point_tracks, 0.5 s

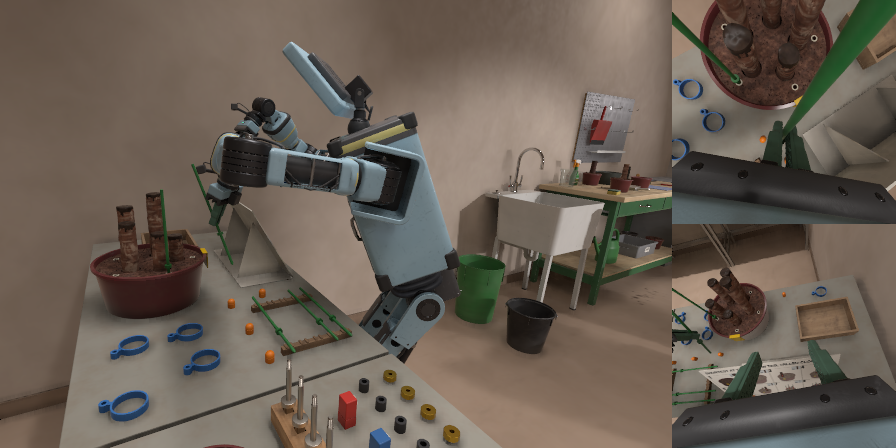R -398 -288 1406, -56 81 -16, -56 -23 79, 64. L -362 -10 1100, -41 85 32, 25 -23 94, 7. Base. Camera 1301, 4 -97 -25
0: (249.3, 123.4, 1.425)
1: (234.5, 148.5, 1.373)
2: (226.9, 146.9, 1.439)
10: (226.6, 184.1, 1.061)
11: (216.3, 218.7, 1.113)
12: (211.3, 220.7, 1.088)
base: (0.000, 0.000, 0.000)

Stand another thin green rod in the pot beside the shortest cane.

0: (249.3, 123.3, 1.425)
1: (234.4, 148.4, 1.373)
2: (226.9, 146.8, 1.439)
10: (220.5, 172.7, 1.097)
11: (197.5, 200.7, 1.132)
12: (194.8, 202.0, 1.113)
